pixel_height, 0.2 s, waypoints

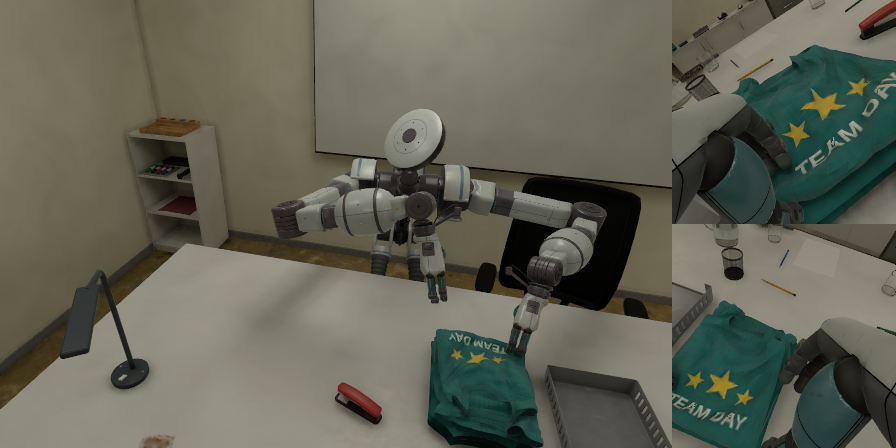R 326 747 971, 34 92 17, -19 25 -95, 67, tips 21 14 153, 30 102 155, 6 102 155. L 580 953 943, -11 99 -1, 40 5 92, 40, tips 21 -28 153, 30 -88 155, 6 -88 154. Base. Camera 1051, 1 49 87, 100 -1 0

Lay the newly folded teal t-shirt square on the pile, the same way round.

R440284304500500500501t500500500i500500500m500500500 L515336126500500500501t500500500i500500500 B500500500
